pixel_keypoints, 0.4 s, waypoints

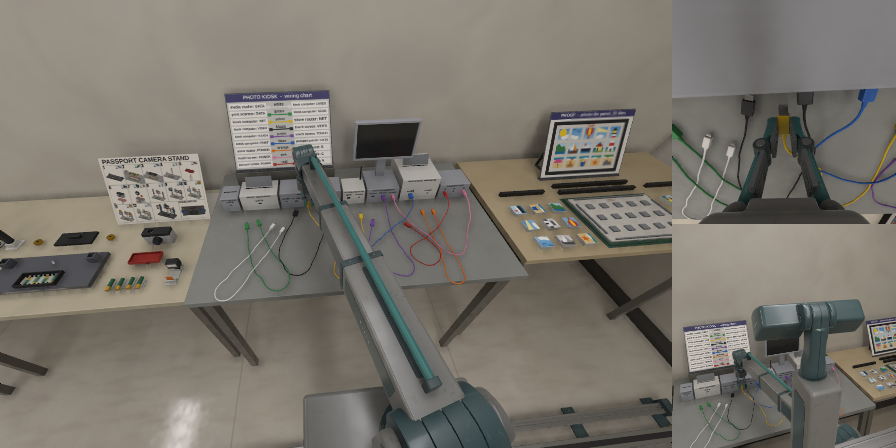R -114 -91 1090, 0 66 75, 100 -6 6, 14. Base. Camera 1659, 0 -68 -73

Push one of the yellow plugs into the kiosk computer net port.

R466436518467469517472469516 B500500500
